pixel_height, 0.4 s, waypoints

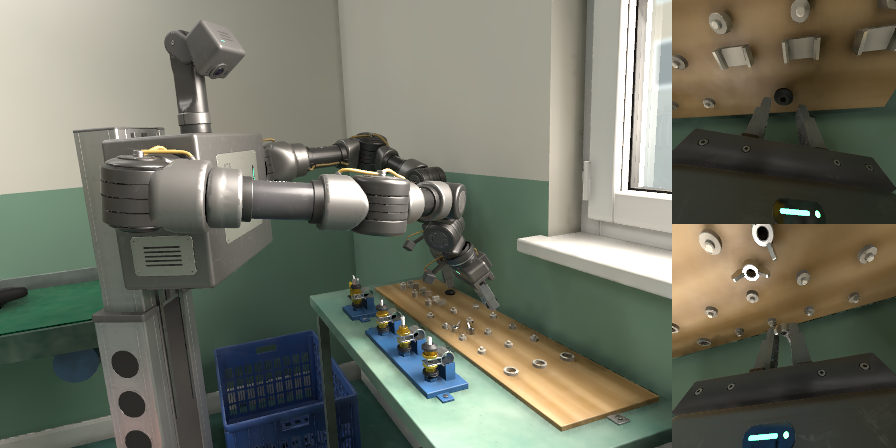R 324 396 1001, 50 86 9, -19 0 98, 17. L 285 417 1237, 21 98 -1, 4 0 100, 36. Base. Camera 455, -1 19 98, 100 7 0

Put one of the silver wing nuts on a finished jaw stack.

R422287106500460501484 L447280038 B500500500
